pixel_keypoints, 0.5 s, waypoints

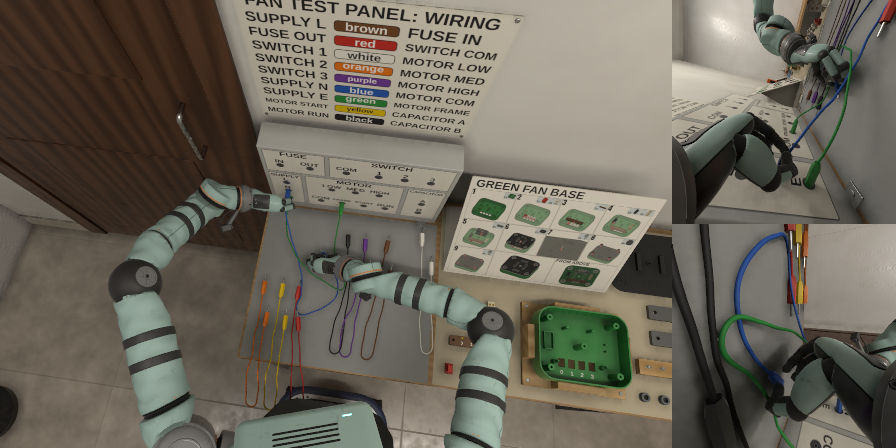R -33 84 1186, -4 -33 94, -100 8 -2, 10, tips 14 23 90, 14 56 92, 6 36 63. L -126 -53 1147, 42 -9 90, -90 -11 41, 0, tips 15 -33 90, 16 -43 91, 6 -38 53. Base. Camera 1146, 0 -36 -93

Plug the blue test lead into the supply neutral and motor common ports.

R494576500494546501481550499t500499500i500500500m500500500 L426467505449464505455465505t503480487i505519485m500500500 B500500500
